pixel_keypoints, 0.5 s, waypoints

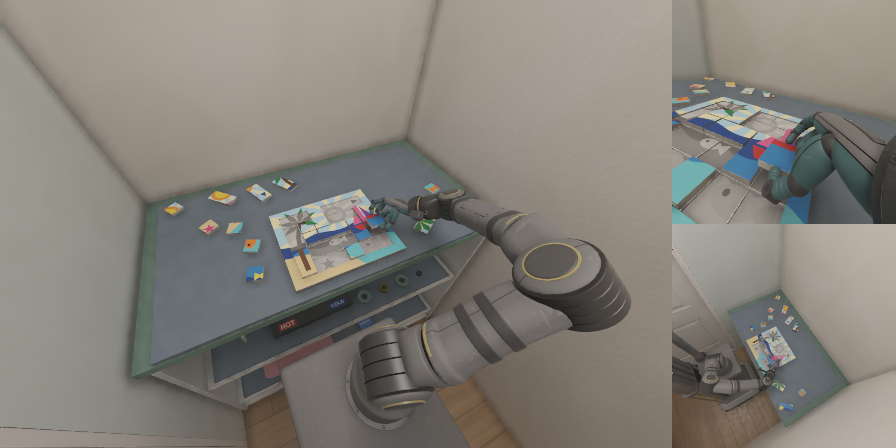R 111 -8 718, -62 64 46, -42 -76 49, 24, tips 13 14 91, 13 64 92, 5 38 52. Base. Camera 583, 0 -67 -74

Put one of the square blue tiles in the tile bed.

R568459508541507510535496500t500508498i501491497m500500500 B500500500
